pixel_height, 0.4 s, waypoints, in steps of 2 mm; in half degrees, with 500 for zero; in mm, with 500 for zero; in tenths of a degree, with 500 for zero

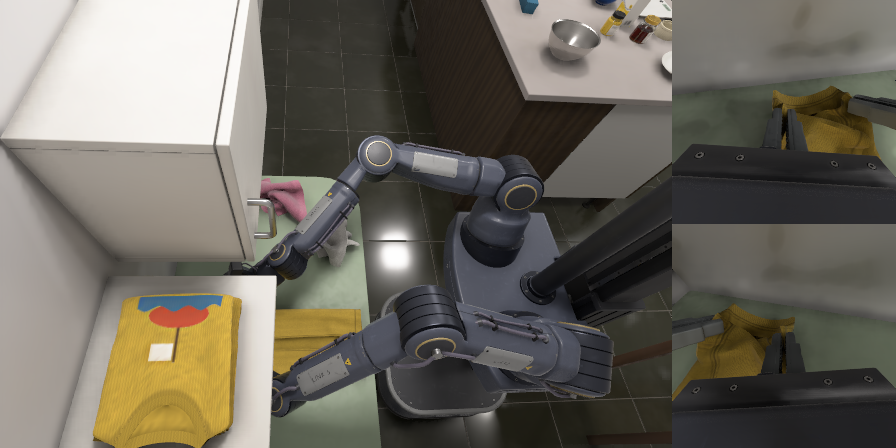R -213 874 271, -77 49 -40, -43 7 90, 4. L -209 875 157, -82 49 30, 30 -7 95, 5. Base. Camera 1735, 8 85 52, 100 -9 0

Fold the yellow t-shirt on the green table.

R228306451494501512502 L221360449504499513502
